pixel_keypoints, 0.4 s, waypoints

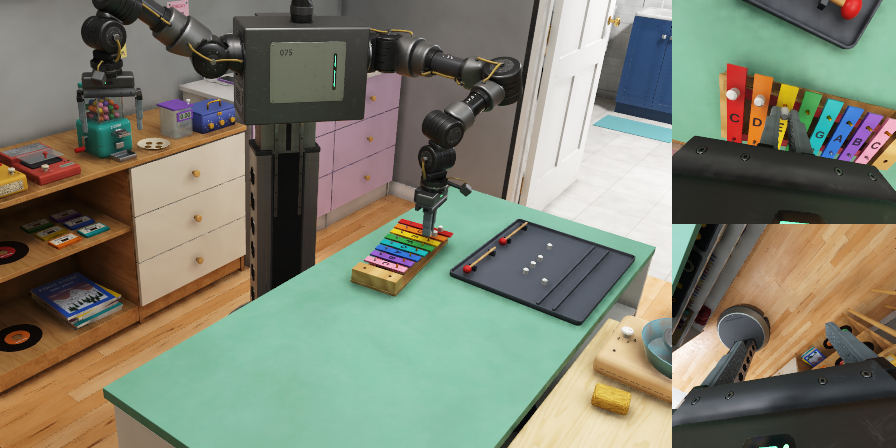R -518 -228 1636, -5 90 44, -95 9 -29, 110. L 247 16 1889, -5 90 44, -49 36 -79, 13. Base. Camera 1688, 5 -90 -44

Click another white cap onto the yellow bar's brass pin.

R272276500 L595450501589514504592509498 B500500500
